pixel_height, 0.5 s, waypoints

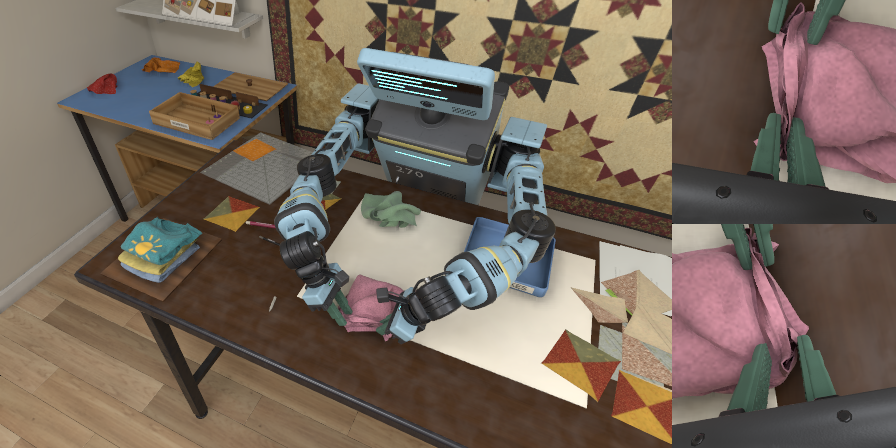R 9 876 629, 46 86 -22, -41 -2 -91, 26. L 101 877 596, -45 85 26, 41 -7 91, 8. Base. Camera 900, -1 68 74, 100 1 0

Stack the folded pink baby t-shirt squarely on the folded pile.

R343315019500500501488 L382327017500500498499 B500500500
